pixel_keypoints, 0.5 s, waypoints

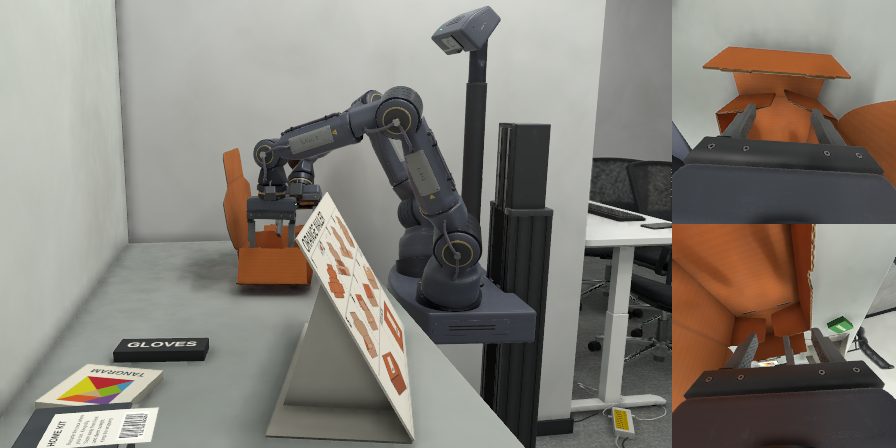R -98 17 1518, -4 88 -46, 99 -3 -16, 77. L -152 57 1446, -2 98 19, -100 -3 2, 79. Base. Camera 422, 1 -98 -19

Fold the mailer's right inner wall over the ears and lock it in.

R463425552452490569468481551 L436467512414540512459540512 B500500500
